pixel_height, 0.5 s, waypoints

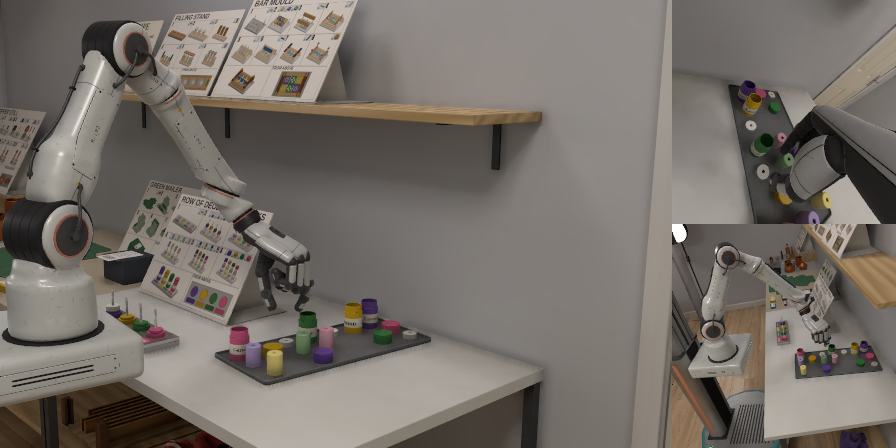R -109 521 1781, 0 100 0, 99 0 -13, 22, tips 21 36 177, 22 97 178, 9 62 105, -14 58 93, -31 56 85. Base. Camera 626, 0 19 98, 100 -1 0

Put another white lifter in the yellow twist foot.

R286335026500501500501t500500500i499500500m500500500r500500499l501500499 B500500500
